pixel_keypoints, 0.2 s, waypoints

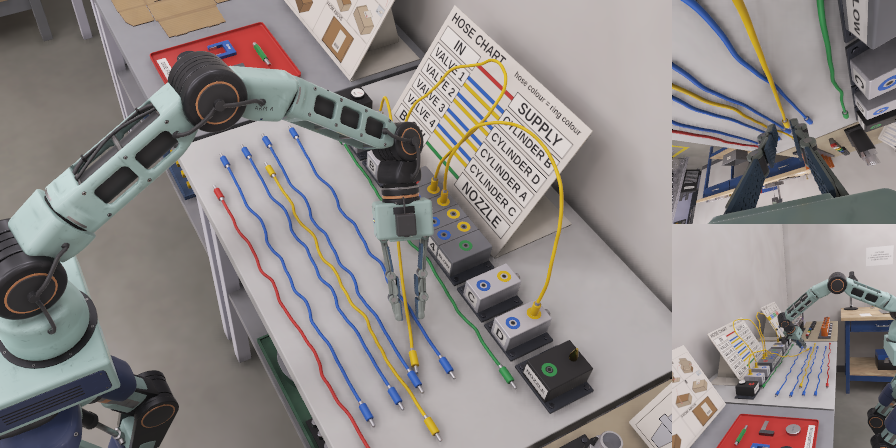R 124 141 1276, 8 99 12, 100 -9 4, 24. Base. Camera 1121, 0 -65 -76

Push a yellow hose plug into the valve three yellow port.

R566530503559635499585631500 B500500500
